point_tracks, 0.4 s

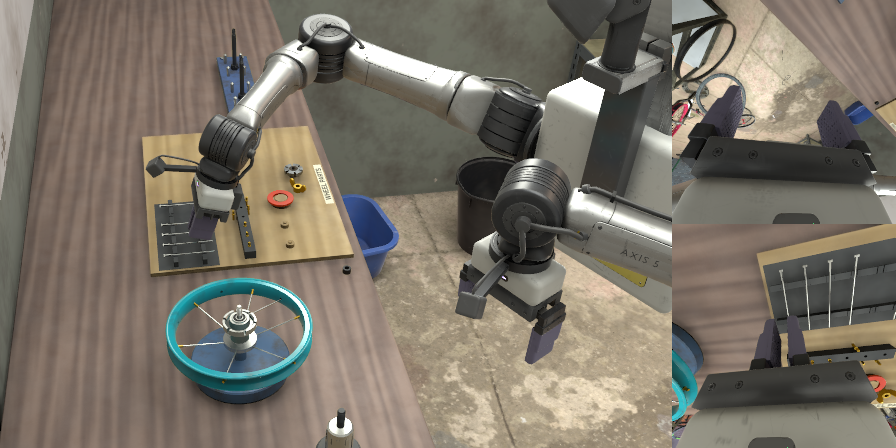R -232 7 1488, -33 80 51, -21 -59 78, 12. L 198 116 1018, -5 80 60, -64 -48 60, 94. Base. Camera 1830, 5 -80 -60
0: (218.2, 169.0, 1.427)
1: (200.6, 232.5, 1.475)
2: (198.9, 221.4, 1.500)
10: (521.8, 241.4, 0.946)
11: (468.3, 296.4, 1.052)
12: (542.1, 349.7, 0.984)
base: (0.000, 0.000, 0.000)

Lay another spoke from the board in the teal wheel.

0: (216.9, 169.2, 1.430)
1: (199.5, 232.4, 1.478)
2: (197.8, 221.2, 1.504)
10: (521.9, 241.4, 0.946)
11: (468.5, 296.4, 1.052)
12: (542.2, 349.7, 0.983)
